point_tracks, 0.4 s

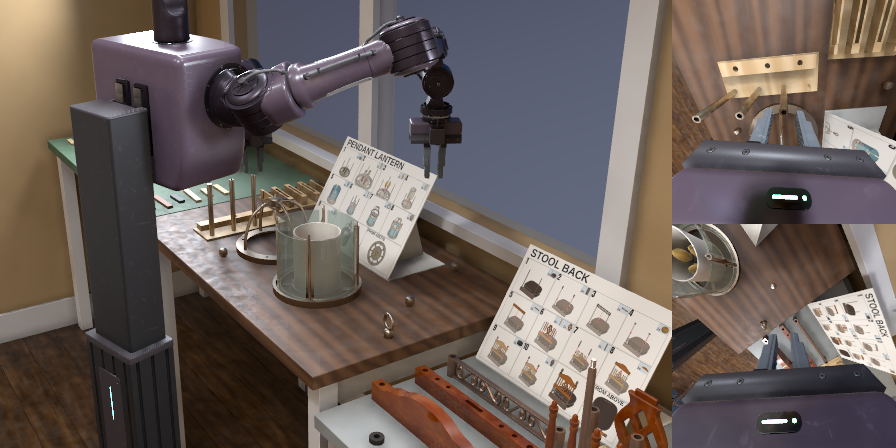R 218 -116 1914, 0 92 38, 100 0 1, 18. L -242 -164 2495, 0 92 38, 92 -15 35, 32. Base. Camera 990, 0 -92 -38
0: (434.8, 119.1, 1.868)
1: (424.0, 171.3, 1.913)
2: (441.0, 171.2, 1.914)
10: (250.2, 127.0, 2.449)
11: (260.4, 165.7, 2.504)
12: (243.2, 168.0, 2.486)
base: (0.000, 0.000, 0.000)

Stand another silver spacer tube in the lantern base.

0: (434.9, 119.2, 1.868)
1: (424.1, 171.3, 1.914)
2: (441.0, 171.2, 1.914)
10: (251.0, 142.7, 2.466)
11: (261.0, 180.9, 2.521)
12: (243.9, 183.2, 2.502)
